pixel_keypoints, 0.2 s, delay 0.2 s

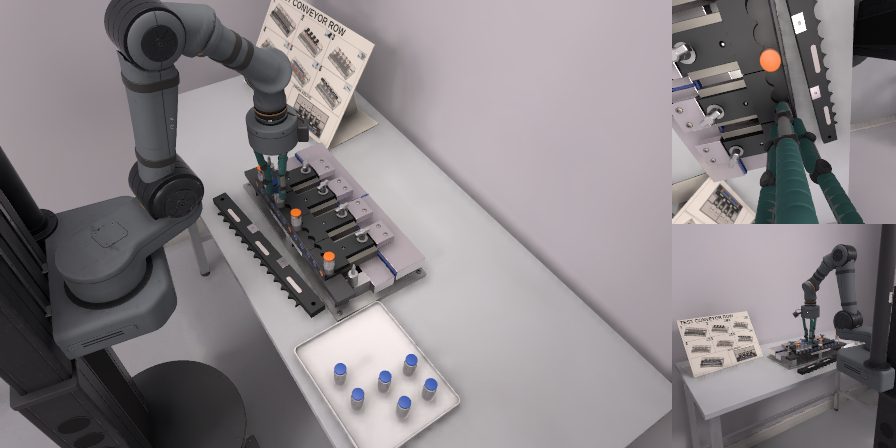R -127 -78 1137, -1 66 75, -48 66 -59, 21. Base. Camera 1746, 1 -66 -75

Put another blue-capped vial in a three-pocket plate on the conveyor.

R438385501449435505435459497
